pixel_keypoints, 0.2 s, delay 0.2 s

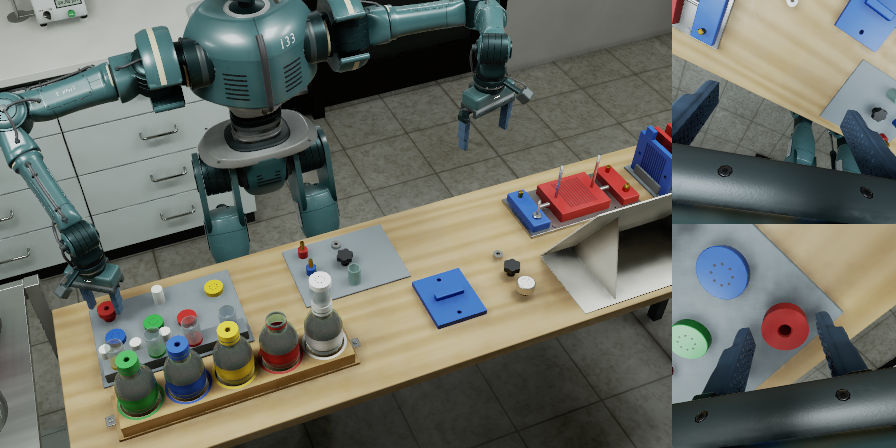R -514 181 1745, 4 72 69, -97 -14 21, 56. L 322 -198 1712, 3 73 68, -81 42 -41, 110. Base. Camera 2169, -3 -72 -69

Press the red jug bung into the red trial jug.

R257569505 L651294500 B500500500
